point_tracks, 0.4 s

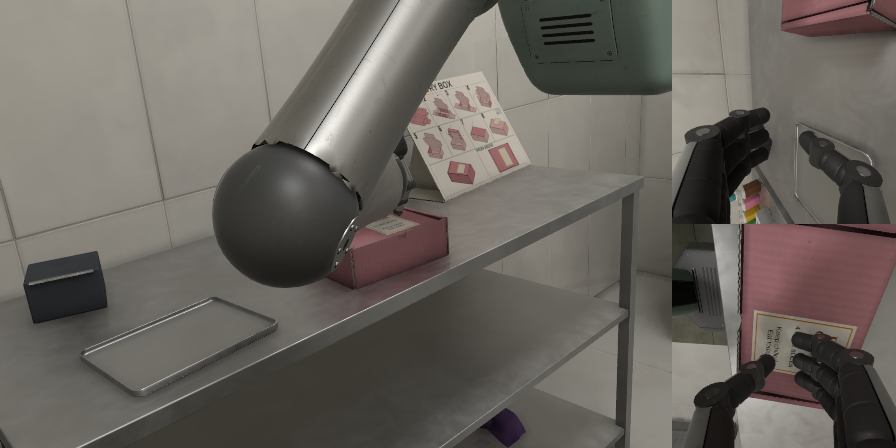R 96 -34 1141, 13 96 23, -73 -6 69, 17, tips 0 -18 145, 23 17 147, 0 16 146, -23 17 147. L -83 4 959, -44 37 81, 41 89 -19, 30, tips 0 24 145, 23 -23 146, 0 -23 147, -23 -23 147. Base. Camera 1214, -10 -95 -29
0: (380.2, 138.3, 1.113)
1: (396.1, 204.8, 1.128)
2: (380.2, 203.9, 1.153)
3: (0.000, -0.018, 0.145)
4: (0.023, 0.017, 0.147)
5: (0.000, 0.016, 0.146)
6: (-0.023, 0.017, 0.147)
10: (313.5, 192.9, 0.861)
11: (287.1, 240.1, 0.954)
12: (274.3, 210.9, 0.963)
13: (0.000, 0.024, 0.145)
14: (0.023, -0.023, 0.146)
15: (0.000, -0.023, 0.147)
16: (-0.023, -0.023, 0.147)
base: (0.000, 0.000, 0.000)

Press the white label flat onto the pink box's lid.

0: (414.1, 106.6, 1.101)
1: (427.9, 174.4, 1.127)
2: (401.4, 173.0, 1.147)
3: (0.000, -0.025, 0.145)
4: (0.023, 0.023, 0.147)
5: (0.000, 0.023, 0.146)
6: (-0.023, 0.023, 0.147)
10: (313.8, 192.9, 0.860)
11: (287.3, 240.2, 0.953)
12: (274.5, 210.8, 0.963)
